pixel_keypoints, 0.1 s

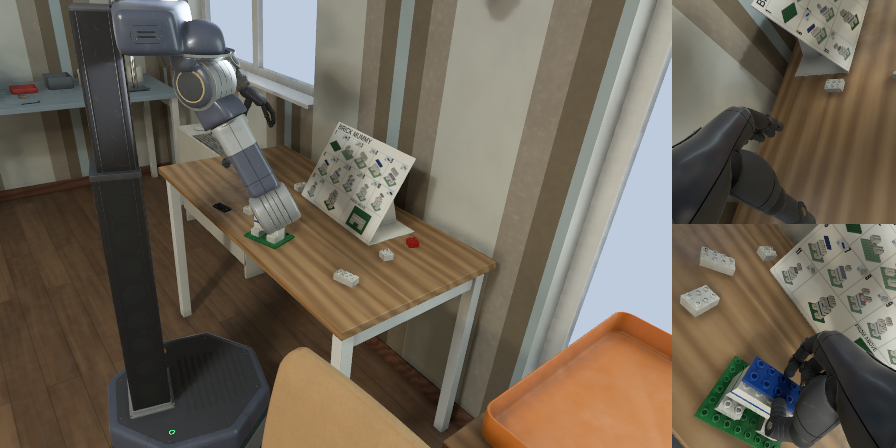R -203 -33 1515, -6 88 46, 55 -36 76, 16, tips 17 24 108, 17 66 108, 6 45 62, -10 43 56, -22 42 51. L -311 -398 1935, -6 89 46, -98 -14 15, 96, tips 15 12 123, 21 -106 124, 4 -106 125, -13 -107 122, -28 -104 102. Base. Camera 765, 6 -88 -46

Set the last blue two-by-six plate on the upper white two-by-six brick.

R433430498431486502435482495t500506497i501490496m500499501r500500500l500500500 L420302500 B500500500
